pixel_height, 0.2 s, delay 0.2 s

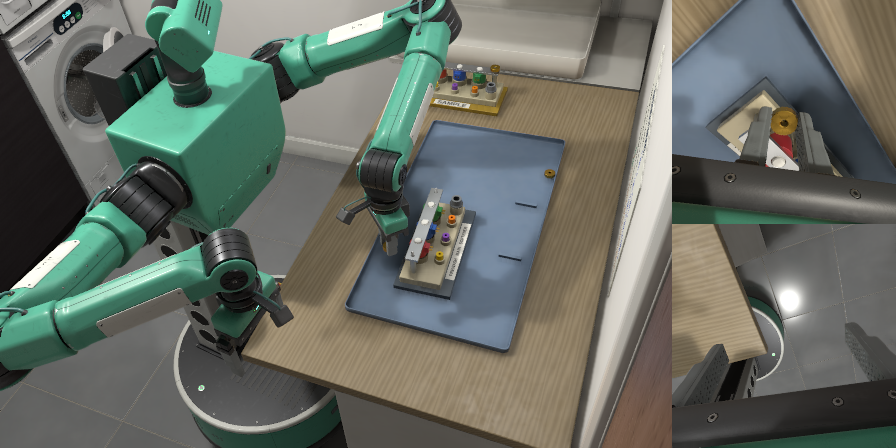R -237 916 623, 0 100 0, -50 0 -87, 110. L -11 1041 925, 0 100 1, -36 -1 93, 23. Base. Camera 1161, -8 72 69, 99 12 0

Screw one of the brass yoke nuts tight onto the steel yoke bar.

R257339246500500500500 L407240135500444499477 B500500500
